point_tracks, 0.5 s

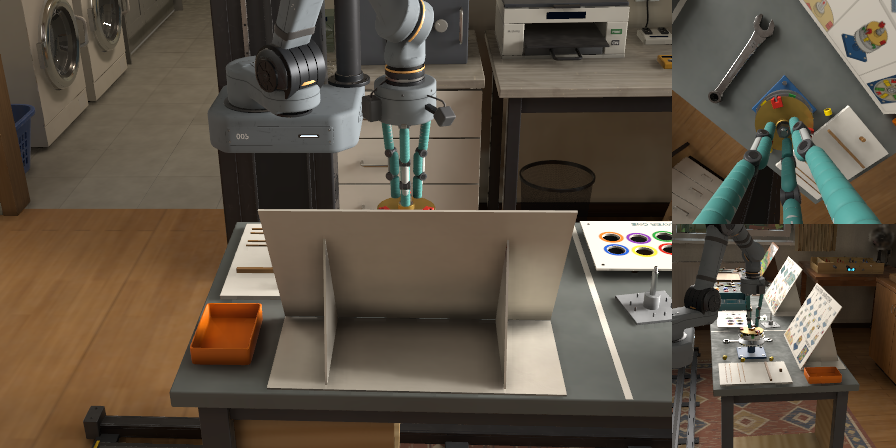R 119 -53 1565, 4 89 45, -11 45 -89, 27. Base. Camera 1593, -4 -89 -45
0: (404.4, 125.3, 1.511)
1: (405.7, 186.0, 1.585)
2: (404.4, 197.6, 1.544)
base: (0.000, 0.000, 0.000)

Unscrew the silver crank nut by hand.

0: (404.4, 125.3, 1.511)
1: (407.9, 187.6, 1.579)
2: (402.1, 195.9, 1.550)
